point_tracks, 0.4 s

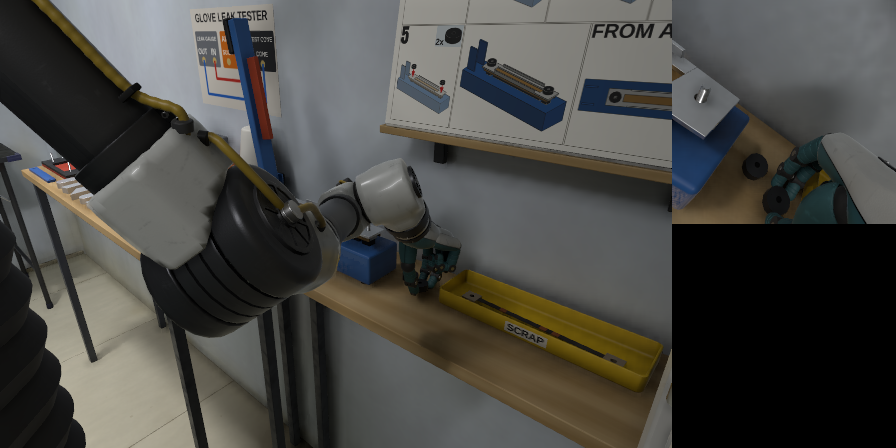R 140 97 749, 3 91 42, 70 -32 64, 20, tips 15 30 124, 24 66 125, 5 63 125, -9 40 59, -21 40 54. Base. Camera 424, -3 -91 -41
0: (423.3, 215.4, 0.699)
1: (412.5, 286.7, 0.737)
2: (426.5, 277.2, 0.762)
3: (0.015, 0.030, 0.124)
4: (0.024, 0.066, 0.125)
5: (0.005, 0.063, 0.125)
6: (-0.009, 0.040, 0.059)
7: (-0.021, 0.040, 0.054)
base: (0.000, 0.000, 0.000)

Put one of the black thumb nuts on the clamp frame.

0: (399.7, 183.3, 0.678)
1: (402.6, 250.4, 0.737)
2: (410.7, 242.3, 0.751)
3: (0.016, 0.041, 0.120)
4: (0.023, 0.057, 0.123)
5: (0.005, 0.059, 0.123)
6: (-0.010, 0.041, 0.057)
7: (-0.021, 0.041, 0.051)
